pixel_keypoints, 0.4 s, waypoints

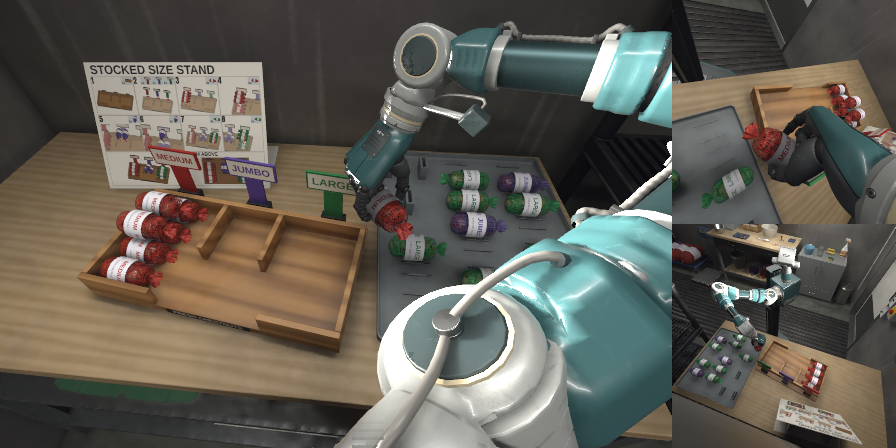R 76 -31 542, 21 56 80, -84 52 -14, 33, tips 15 13 124, 16 78 125, 6 45 63, -10 42 56, -22 42 51. Base. Head -55 48. Camera 1412, 0 -67 -75

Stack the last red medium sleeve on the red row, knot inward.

R426409465462469484446494479t501518498i502482497m500500500r500499501l500500500 B500500500 E500500
